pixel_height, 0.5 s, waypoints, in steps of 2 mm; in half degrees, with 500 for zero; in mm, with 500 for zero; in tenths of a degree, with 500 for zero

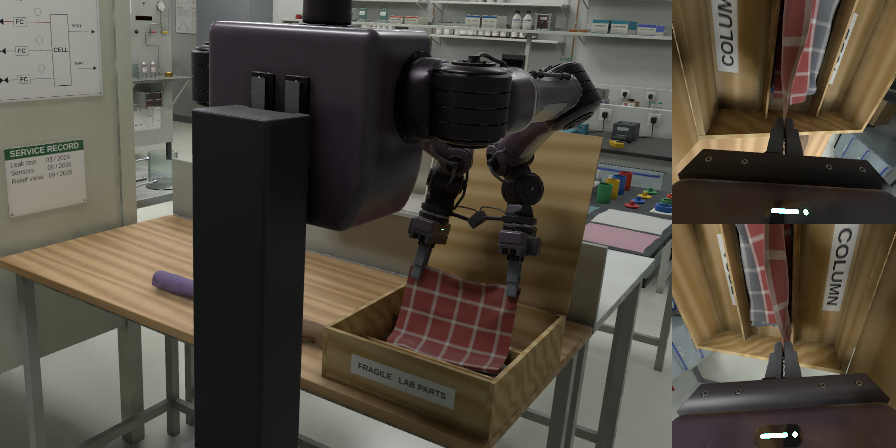R 381 518 1362, -6 96 -28, 49 27 83, 2. L 201 525 1468, -24 96 -17, -49 -27 -83, 2. Base. Camera 1544, 1 28 96, 100 -4 0

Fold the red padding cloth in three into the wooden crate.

R510303498509500495498 L416285494509500495498 B500500500
